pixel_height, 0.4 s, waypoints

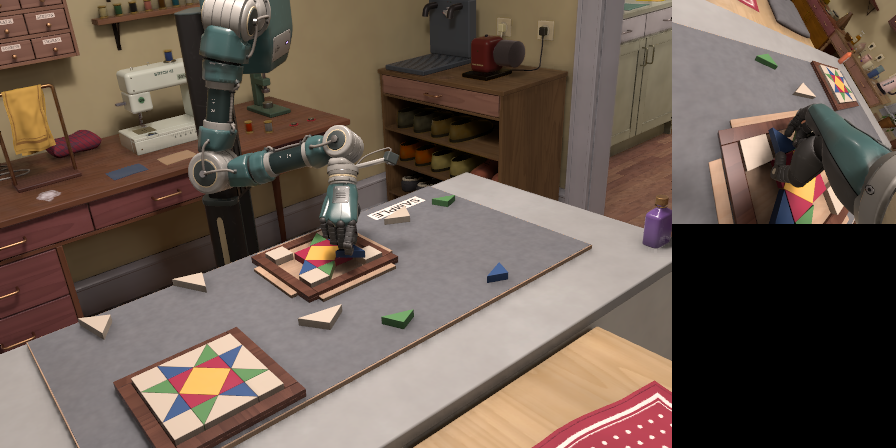R -23 613 1175, 1 100 1, -16 1 -99, 15, tips 17 25 107, 17 67 108, 7 44 70, -10 41 62, -21 40 56. Base. Camera 664, -4 42 90, 100 9 0

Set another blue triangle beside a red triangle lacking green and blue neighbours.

R350250049500501500497t500502499i500497499m500500500r500500500l500500500
